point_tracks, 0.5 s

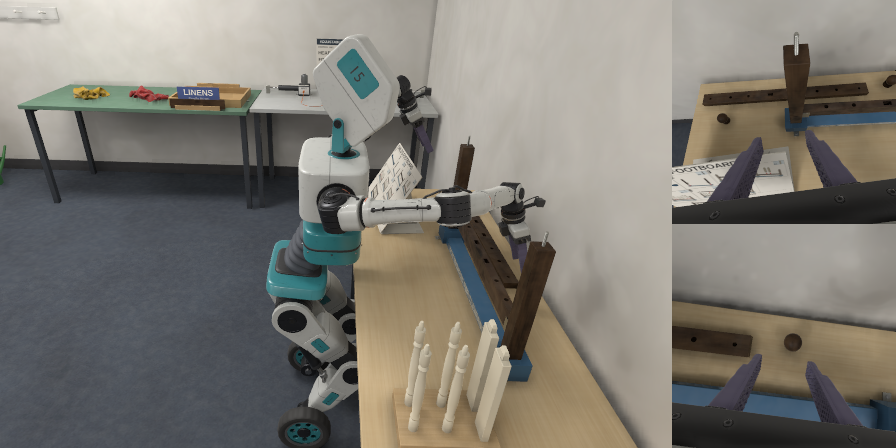R 595 123 1418, 31 83 46, -2 49 -87, 67. L 352 -303 1699, 48 74 47, 9 49 -86, 65. Base. Camera 958, 3 -87 -49
0: (515.0, 230.4, 1.363)
1: (514.8, 253.6, 1.456)
2: (524.1, 269.0, 1.380)
10: (413.7, 118.2, 1.643)
11: (428.9, 148.5, 1.663)
12: (423.0, 141.1, 1.736)
base: (0.000, 0.000, 0.000)

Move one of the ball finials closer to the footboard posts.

0: (523.0, 251.2, 1.376)
1: (522.5, 272.7, 1.470)
2: (532.4, 288.9, 1.394)
10: (413.8, 118.3, 1.643)
11: (428.9, 148.6, 1.663)
12: (423.1, 141.1, 1.736)
